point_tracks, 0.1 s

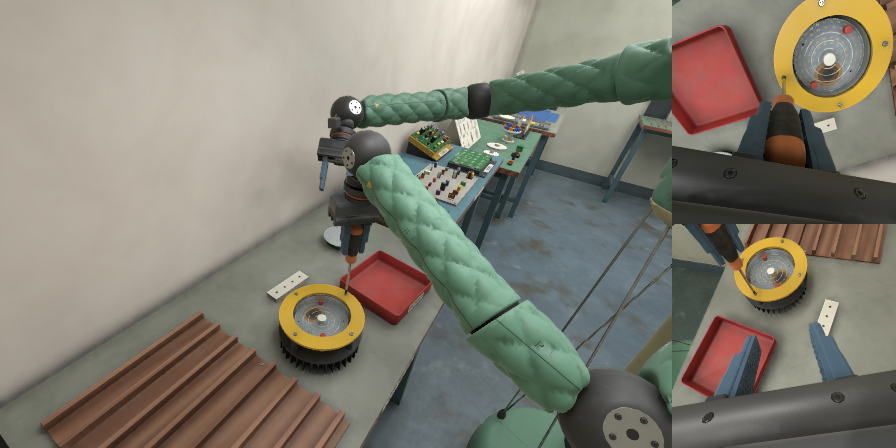R -5 -92 879, -16 96 -22, -99 -15 6, 50. L 35 50 746, -10 84 54, -95 9 -31, 27. Base. Camera 658, 9 -84 -53
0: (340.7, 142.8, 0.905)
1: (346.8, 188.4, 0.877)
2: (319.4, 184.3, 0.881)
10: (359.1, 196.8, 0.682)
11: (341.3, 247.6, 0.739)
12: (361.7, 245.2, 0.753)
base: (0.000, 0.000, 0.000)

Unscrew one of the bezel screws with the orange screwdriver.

0: (340.7, 142.8, 0.905)
1: (346.7, 188.4, 0.877)
2: (319.4, 184.4, 0.881)
10: (359.4, 195.4, 0.680)
11: (347.5, 245.7, 0.741)
12: (356.4, 244.7, 0.747)
